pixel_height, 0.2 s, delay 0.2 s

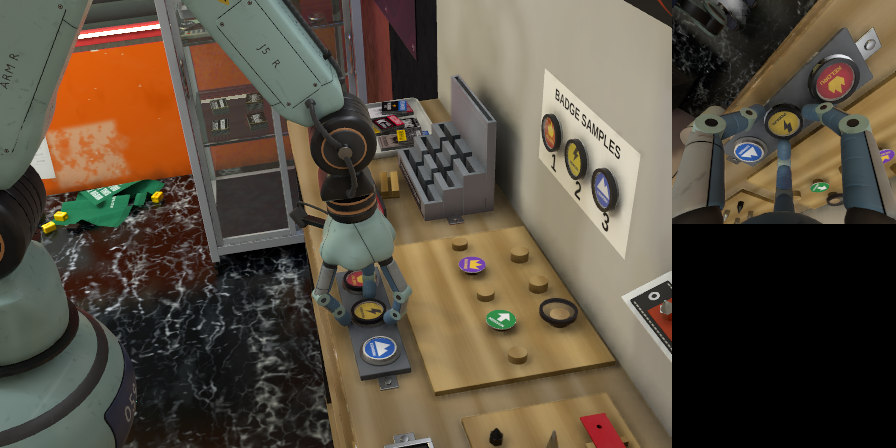R -13 604 738, 5 100 2, 92 -6 40, 49, tips 0 -33 147, 28 16 147, -29 17 147. Base. Camera 629, -5 54 84, 100 9 0

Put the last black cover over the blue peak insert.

R366303030500500500505t500498500i502501500m498501500 B500500500
